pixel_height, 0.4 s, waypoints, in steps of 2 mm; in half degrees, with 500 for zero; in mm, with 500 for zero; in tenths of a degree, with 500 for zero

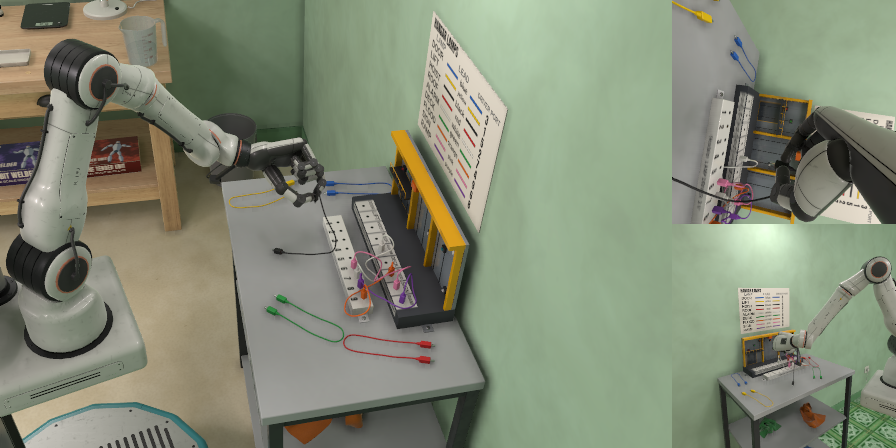R 3 1051 1317, 71 50 -49, 61 -11 78, 0, tips 25 51 154, 26 79 156, 9 64 89, -14 61 79, -31 60 72. Base. Camera 2033, 3 65 76, 100 -4 0

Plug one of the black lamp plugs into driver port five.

R346224466497514501501t502512494i503487493m500500500r499500500l501500500 B500500500
